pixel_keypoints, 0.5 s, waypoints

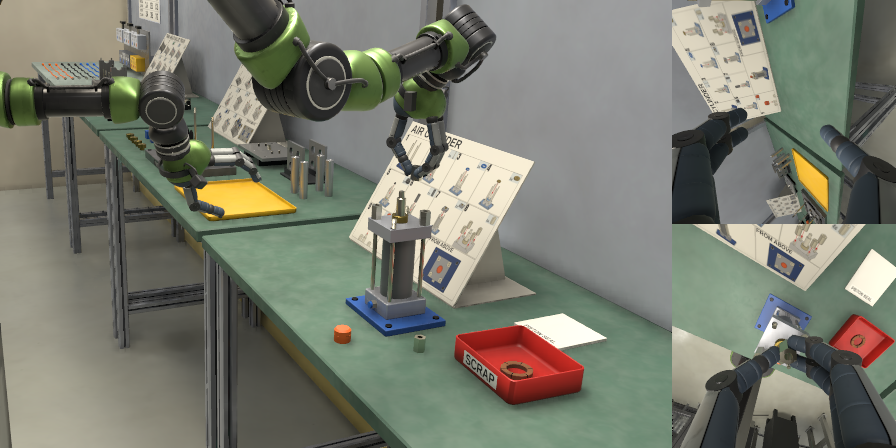R 135 -97 1348, -4 96 29, 86 18 -48, 6, tips 0 -11 145, 12 13 147, -12 12 146. L -185 -59 1442, 65 42 63, -67 70 22, 80, tips 0 49 145, 12 -48 147, -12 -48 147. Base. Camera 569, 4 -95 -30

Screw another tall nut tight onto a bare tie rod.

R574344521565445519575447522t500511496i500487494m500493497 L348405500380482501417419500t500500500i500500500m500500500 B500500500
